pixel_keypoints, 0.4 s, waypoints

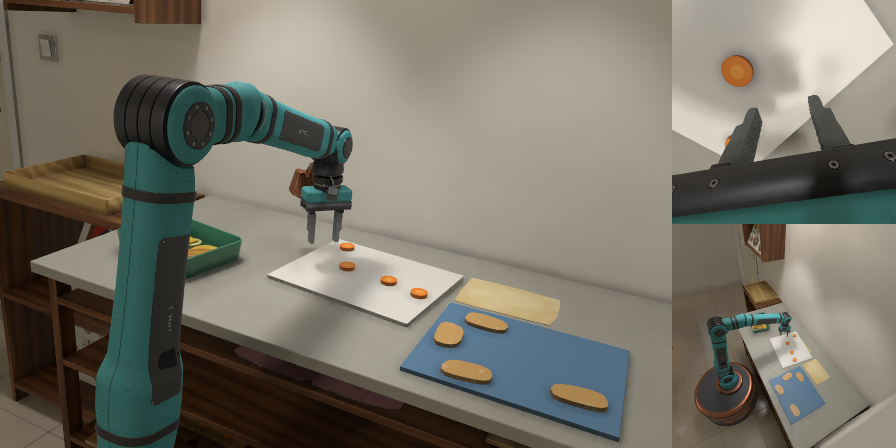R -29 31 1465, -8 94 33, -93 6 -37, 51. Camera 600, 7 -94 -33

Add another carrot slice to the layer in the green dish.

R517451491527522491500526491
